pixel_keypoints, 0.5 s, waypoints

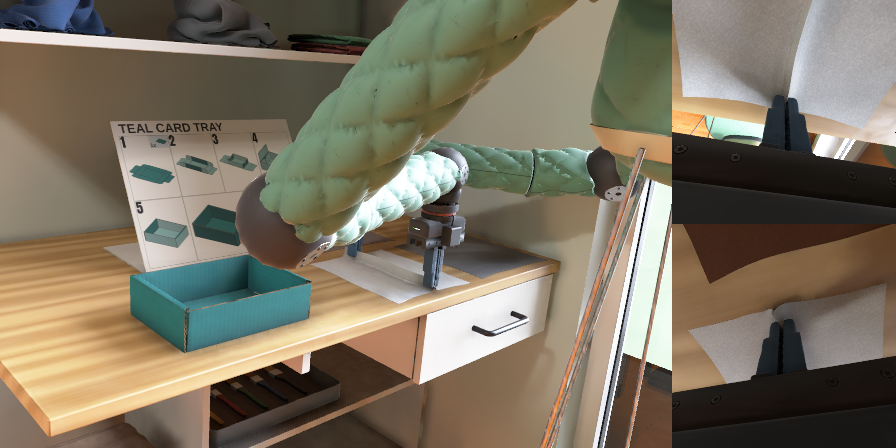R 39 56 1398, -7 96 25, 75 -11 65, 2. L 180 105 1245, -7 97 25, 75 -11 65, 2. Base. Camera 1221, 7 -97 -25

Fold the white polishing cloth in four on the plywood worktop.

R524422492516506493521505490 L603454489599546488594548491
